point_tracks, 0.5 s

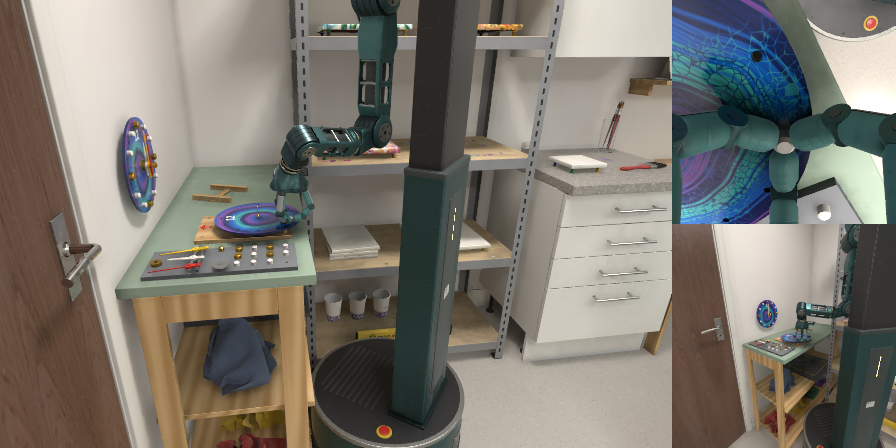R -124 -6 1177, 0 93 38, 62 29 -72, 9, tips 0 -13 136, 11 7 136, -11 6 136. Base. Camera 1330, 0 -93 -38
0: (287.8, 178.6, 1.132)
1: (286.8, 219.4, 1.188)
2: (292.7, 222.4, 1.167)
3: (0.000, -0.013, 0.136)
4: (0.011, 0.007, 0.136)
5: (-0.011, 0.006, 0.136)
base: (0.000, 0.000, 0.000)

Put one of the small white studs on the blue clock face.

0: (287.7, 176.3, 1.130)
1: (284.9, 216.3, 1.192)
2: (294.5, 221.2, 1.157)
3: (0.000, -0.023, 0.136)
4: (0.020, 0.011, 0.136)
5: (-0.020, 0.012, 0.136)
